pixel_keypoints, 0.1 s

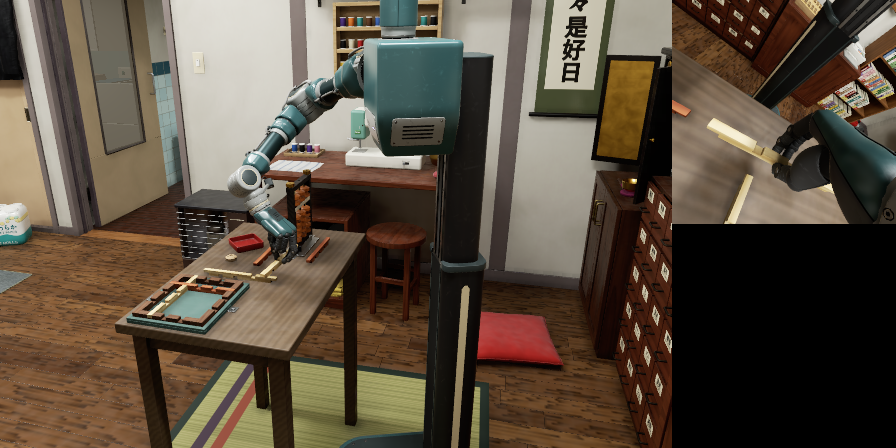R -145 87 1467, -5 94 35, 93 18 -33, 8, tips 15 36 125, 24 58 126, 6 59 125, -10 42 56, -22 41 51. Base. Camera 1440, -2 -94 -35

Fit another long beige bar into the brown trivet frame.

R440472490430534490436538489t501510497i499495498m500496498r500500500l501500501 B500500500
